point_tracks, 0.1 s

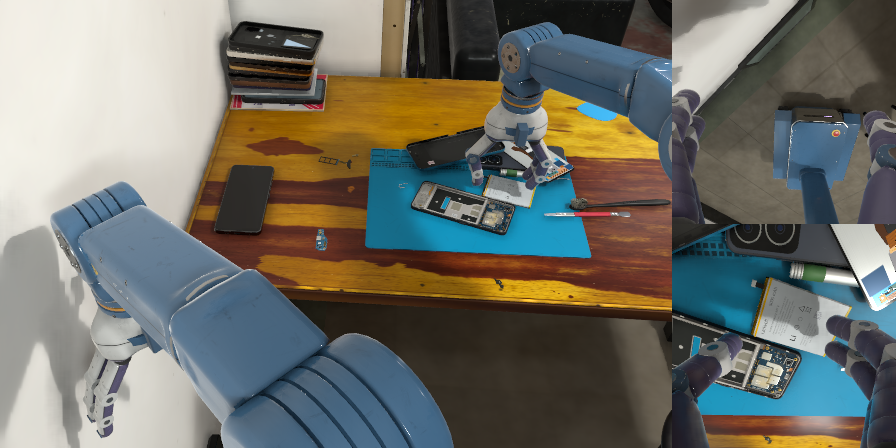R 278 -78 1106, 2 70 71, 100 -1 -1, 68, tips 0 -43 145, 12 41 147, -12 42 147. L -196 172 745, 1 71 71, 76 -46 45, 126, tips 0 75 145, 12 -74 147, -12 -74 147. Camera 1533, -1 -71 -71
0: (516.0, 117.1, 1.020)
1: (476.6, 176.4, 1.106)
2: (529.7, 175.7, 1.105)
3: (0.000, -0.043, 0.145)
4: (0.012, 0.041, 0.147)
5: (-0.012, 0.042, 0.147)
10: (134.8, 311.6, 0.661)
11: (214.4, 342.0, 0.778)
12: (98.6, 416.5, 0.713)
13: (0.000, 0.075, 0.145)
14: (0.012, -0.074, 0.147)
15: (-0.012, -0.074, 0.147)

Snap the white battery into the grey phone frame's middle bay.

0: (519.5, 117.7, 1.022)
1: (479.3, 174.2, 1.113)
2: (533.6, 178.5, 1.103)
3: (0.000, -0.043, 0.146)
4: (0.012, 0.042, 0.147)
10: (134.9, 311.7, 0.661)
11: (214.3, 342.0, 0.778)
12: (98.6, 416.4, 0.713)
